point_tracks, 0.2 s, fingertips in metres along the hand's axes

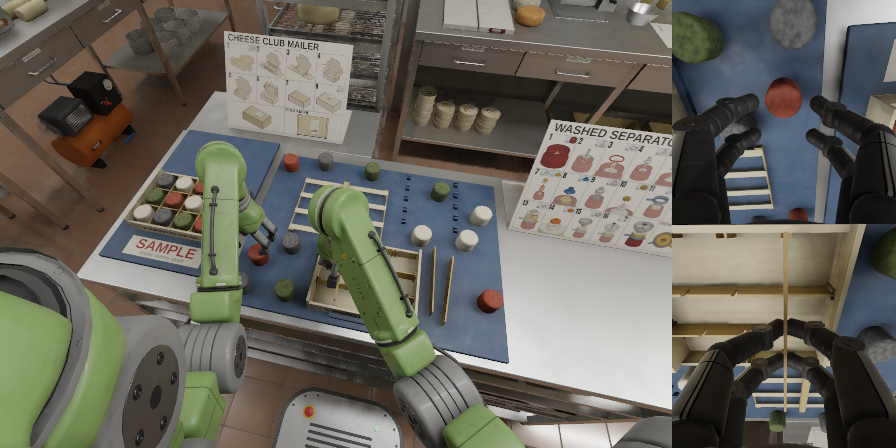R 15 86 708, 4 41 91, -98 -15 12, 0, tips 18 -5 146, 18 8 146, -18 7 146, -18 -5 145. L -200 41 744, 0 56 83, -95 -25 17, 46, tips 18 31 147, 18 -31 147, -18 -31 147, -18 31 146. Base. Head 12 56. Camera 744, 0 -56 -83
0: (340.3, 241.9, 0.599)
1: (346.0, 261.2, 0.707)
2: (337.4, 259.7, 0.709)
3 thumb: (0.018, -0.005, 0.146)
4 index: (0.018, 0.008, 0.146)
5 middle: (-0.018, 0.007, 0.146)
6 ring: (-0.018, -0.005, 0.145)
10: (239.0, 210.5, 0.645)
11: (239.3, 236.6, 0.750)
12: (264.2, 243.8, 0.739)
13 thumb: (0.018, 0.031, 0.147)
14 index: (0.018, -0.031, 0.147)
15 middle: (-0.018, -0.031, 0.147)
16 ring: (-0.018, 0.031, 0.146)
base: (0.000, 0.000, 0.000)
head: (0.208, 0.977)

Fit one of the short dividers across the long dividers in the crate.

0: (337.5, 247.5, 0.606)
1: (345.9, 264.4, 0.715)
2: (337.3, 263.1, 0.718)
3 thumb: (0.018, 0.019, 0.131)
4 index: (0.018, -0.026, 0.123)
5 middle: (-0.018, -0.026, 0.125)
6 ring: (-0.018, 0.024, 0.125)
10: (238.9, 210.5, 0.644)
11: (239.1, 236.6, 0.749)
12: (264.1, 243.9, 0.738)
head: (0.211, 0.977)
